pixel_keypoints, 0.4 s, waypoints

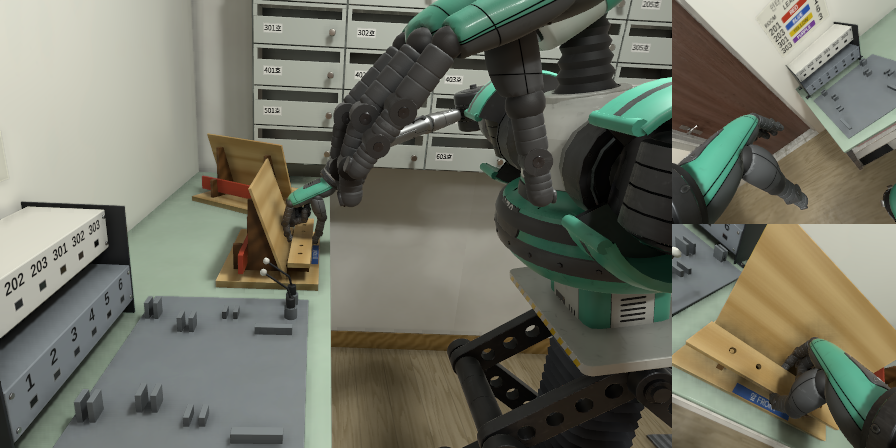R -74 29 1041, -8 94 32, -100 -7 -3, 24, tips 15 20 124, 15 72 125, 6 45 63, -10 42 56, -22 42 51. L 68 -25 293, -4 94 33, 100 4 1, 96, tips 15 12 123, 21 -106 124, 4 -106 125, -13 -107 122, -28 -104 102. Base. Camera 423, 5 -94 -32

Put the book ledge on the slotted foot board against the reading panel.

R468442501472522501459520502t502519496i502482496m500500500r500500500l500500500 L634126500 B500500500
